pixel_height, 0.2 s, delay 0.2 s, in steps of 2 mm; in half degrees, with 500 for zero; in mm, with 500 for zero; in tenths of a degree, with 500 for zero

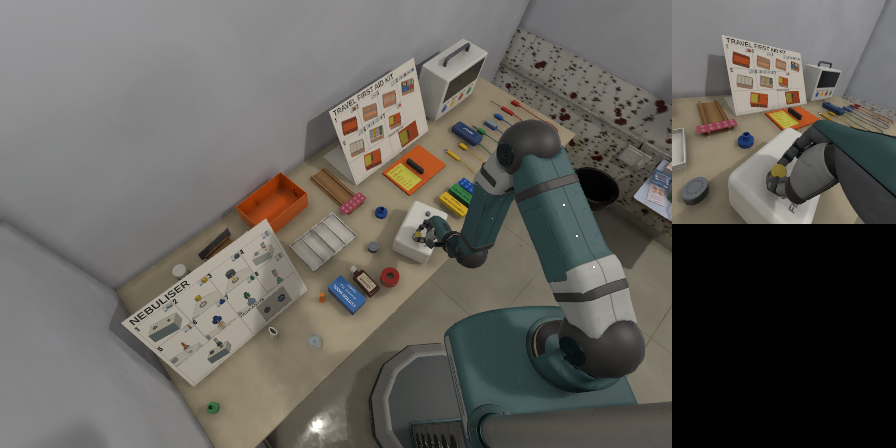R 269 998 534, -48 87 15, 25 -3 97, 7, tips 15 32 124, 15 63 125, 7 45 63. Base. Camera 1904, 1 87 50, 100 -1 0

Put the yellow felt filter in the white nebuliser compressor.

R418235450501499500493t500511497i502489497m500500501 B500500500
